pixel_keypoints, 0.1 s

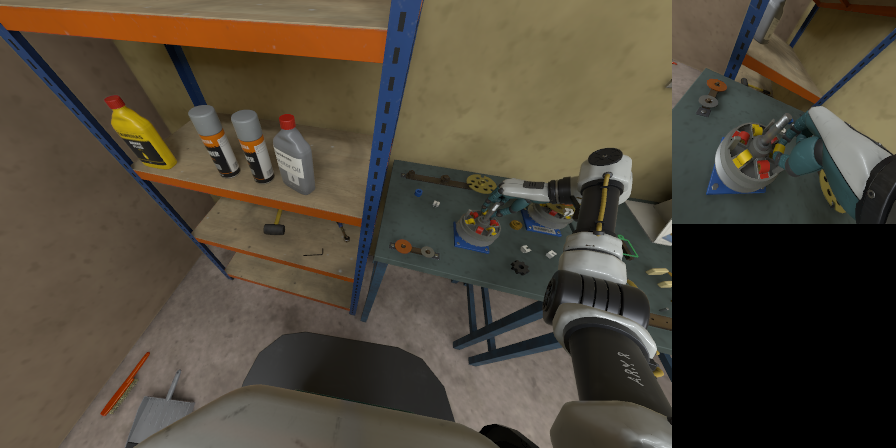R 450 -38 659, -24 50 83, -78 -61 14, 2, tips 16 35 124, 16 58 126, 7 45 63, -10 43 56, -22 42 51. Base. Head 9 51. Camera 604, -1 -61 -79

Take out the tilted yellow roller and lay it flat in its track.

R689442503653483504649479502t500511497i502489496m500500500r500500500l500500500 B500500500
